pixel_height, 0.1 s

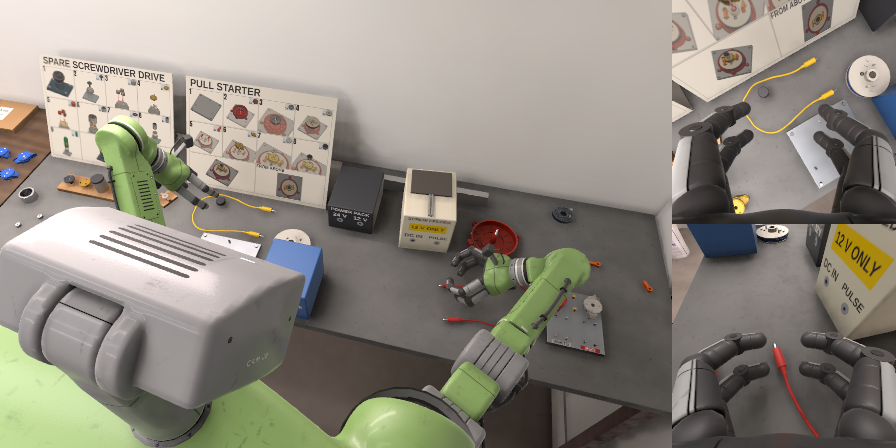R 259 945 576, -76 58 29, 35 0 93, 33, tips 19 -24 131, 18 25 130, -18 24 131, -18 -24 131. L -353 831 764, 31 90 30, 69 0 -72, 75, tips 18 46 147, 18 -45 147, -18 -45 147, -18 45 147. Base. Camera 981, -1 79 62, 100 2 0

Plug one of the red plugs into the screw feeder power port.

R448278025501500500494t500502500i500498500m500499500r500501500 L197188150500500500501t500500500i500499500m500499500r500501500 B500500500
